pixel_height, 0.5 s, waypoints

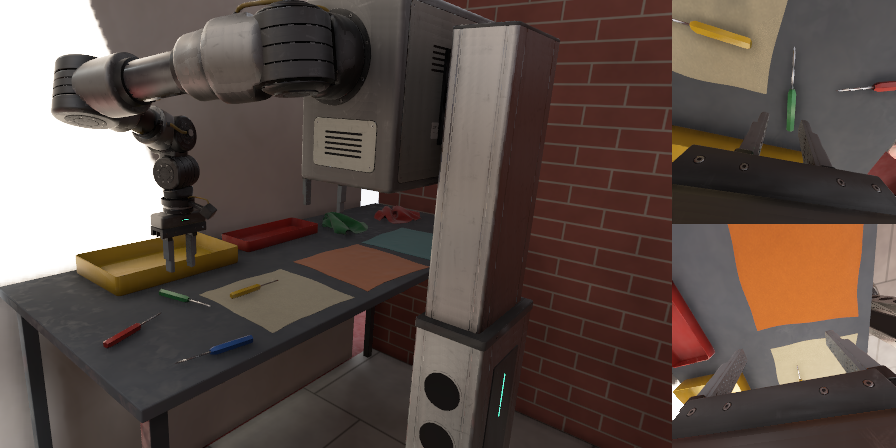R -23 266 1248, 0 100 0, 76 0 -65, 110. L -335 364 1002, 0 100 0, -61 0 -79, 42. Base. Camera 448, 1 25 97, 100 -4 0

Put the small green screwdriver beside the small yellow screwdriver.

R322203183500498500500 L172272062499478501503 B500500499
